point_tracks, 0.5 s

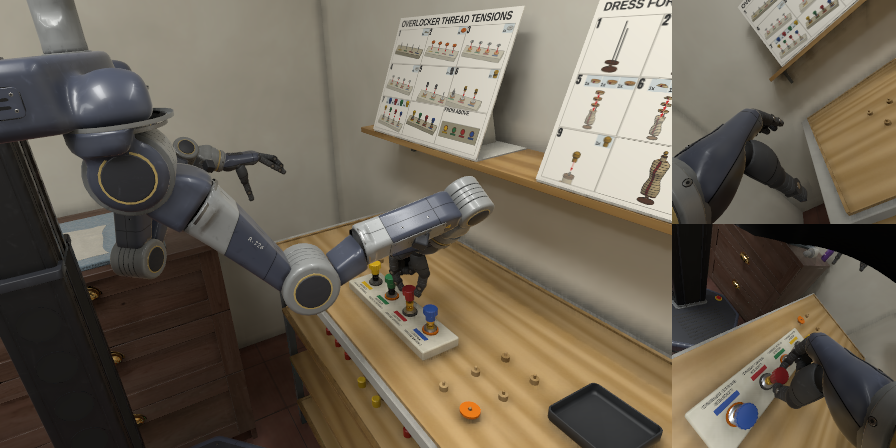R 149 131 894, 8 91 40, -72 -22 65, 12, tips 13 28 124, 15 65 125, 6 45 63, -10 43 56, -22 42 51. L -198 -115 1250, 52 67 53, -74 67 -11, 96, tips 15 12 123, 21 -106 124, 4 -106 125, -13 -107 122, -28 -104 102. Base. Camera 589, -8 -91 -41
0: (406.9, 234.2, 0.845)
1: (414.5, 289.8, 0.883)
2: (401.5, 284.8, 0.904)
3: (0.013, 0.028, 0.124)
4: (0.015, 0.065, 0.125)
5: (0.006, 0.045, 0.063)
6: (-0.010, 0.043, 0.056)
7: (-0.022, 0.042, 0.051)
10: (238.5, 150.8, 1.186)
11: (250.0, 196.0, 1.243)
12: (280.7, 169.3, 1.256)
13: (0.015, 0.012, 0.123)
14: (0.021, -0.106, 0.124)
15: (0.004, -0.106, 0.125)
16: (-0.013, -0.107, 0.122)
17: (-0.028, -0.104, 0.102)
base: (0.000, 0.000, 0.000)

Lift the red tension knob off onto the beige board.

0: (407.0, 231.9, 0.843)
1: (412.2, 286.8, 0.885)
2: (404.0, 283.6, 0.899)
3: (0.017, 0.044, 0.120)
4: (0.018, 0.047, 0.120)
10: (238.4, 150.7, 1.186)
11: (249.9, 195.9, 1.243)
12: (280.7, 169.2, 1.256)
